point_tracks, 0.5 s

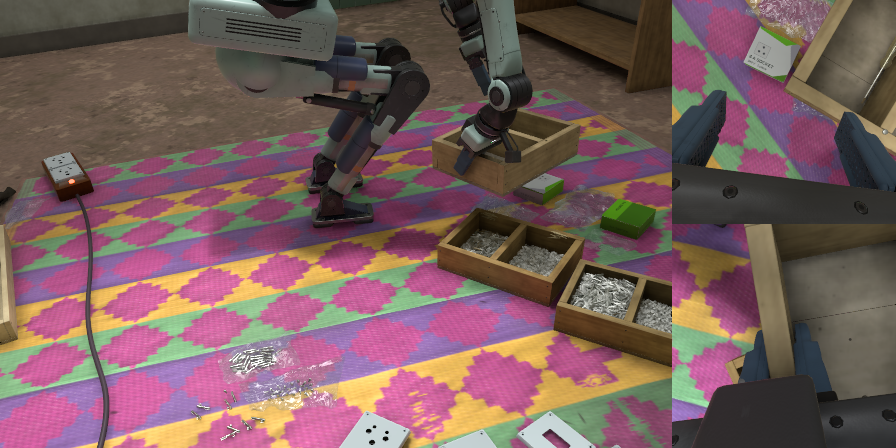R 287 -130 1334, -21 55 81, 78 -40 47, 20. L 394 -353 1486, 48 83 29, -52 53 -67, 94. Camera 829, -8 -85 -53
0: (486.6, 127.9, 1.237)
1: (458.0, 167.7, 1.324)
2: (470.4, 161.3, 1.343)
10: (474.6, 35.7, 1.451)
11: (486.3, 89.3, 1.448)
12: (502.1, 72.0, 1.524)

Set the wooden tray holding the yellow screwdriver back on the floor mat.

0: (470.8, 140.4, 1.190)
1: (454.0, 177.0, 1.291)
2: (463.1, 174.6, 1.295)
10: (461.8, 33.8, 1.496)
11: (488.5, 77.5, 1.468)
12: (497.7, 62.9, 1.554)
